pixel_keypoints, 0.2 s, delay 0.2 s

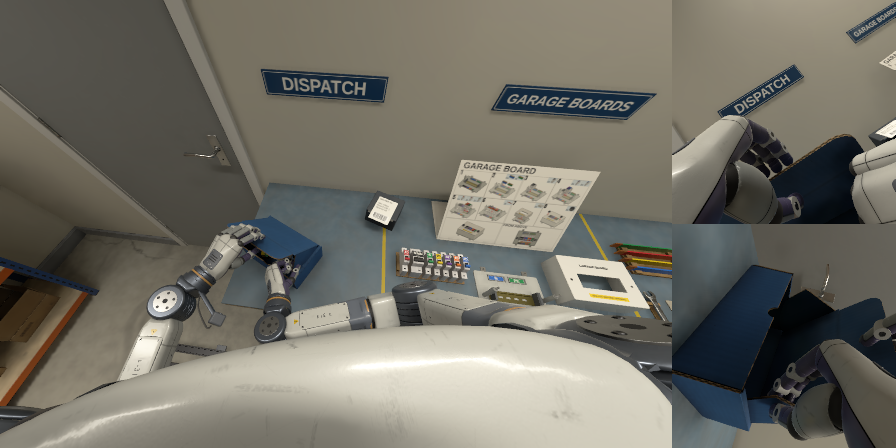R -125 129 684, 51 -35 79, -79 -54 27, 0, tips 15 39 124, 23 52 125, 7 53 125, -11 43 56, -22 42 51. L -214 54 610, 43 -18 89, -36 86 35, 30, tips 15 -24 124, 21 -70 126, 4 -70 125, -12 -70 122, -27 -72 109. Base. Head -8 57. Camera 761, 0 -55 -84

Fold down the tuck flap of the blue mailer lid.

R429595501t502518493i498494498m498492496r500500500l501499501 L384547511421537506424517511t500500500i500500500m500500500r500500500l500500500 B500500500 E501500
